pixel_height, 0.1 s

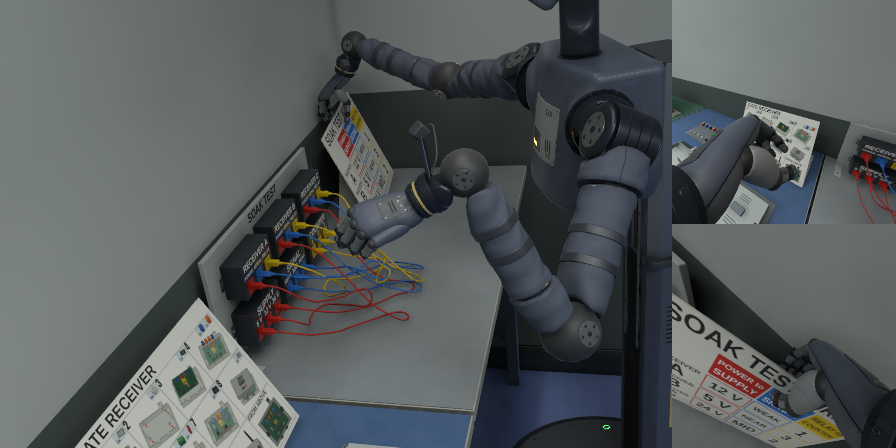R -96 692 2141, 16 99 -3, -97 16 17, 27, tips 15 26 124, 21 69 125, 4 69 125, -12 70 122, -28 72 109. L -58 567 1123, -45 75 49, 85 21 48, 10, tips 15 -29 125, 15 -65 125, 6 -43 74, -10 -40 66, -21 -39 59. Base. Camera 953, -6 43 90, 99 15 0

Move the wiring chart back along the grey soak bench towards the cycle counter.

R339121257500500500502t500498500i500500500m500500500r500500500l500500500 L352240386i500500500m500499500r500500500l500500500 B500500500
